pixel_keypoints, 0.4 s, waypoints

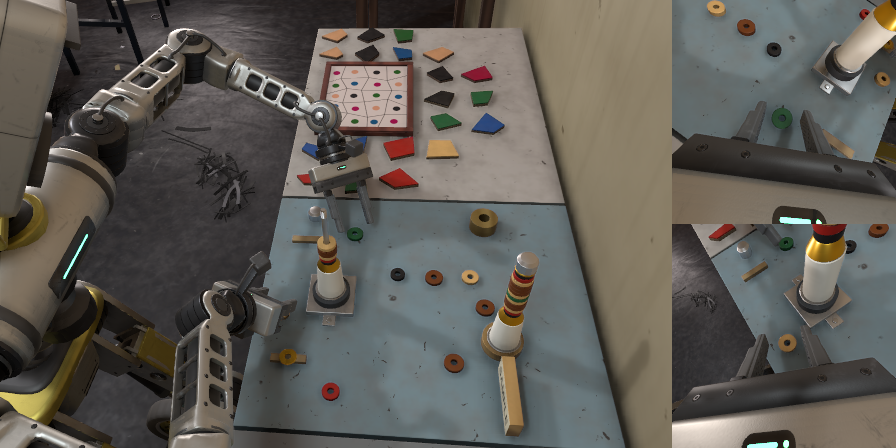R -101 129 972, 37 0 93, 88 31 -35, 46. L 36 -4 1104, 28 96 7, -94 29 -20, 49. Base. Camera 848, -5 -67 -74

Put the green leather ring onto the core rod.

R403625500 L502417511502513511535498511 B500500500
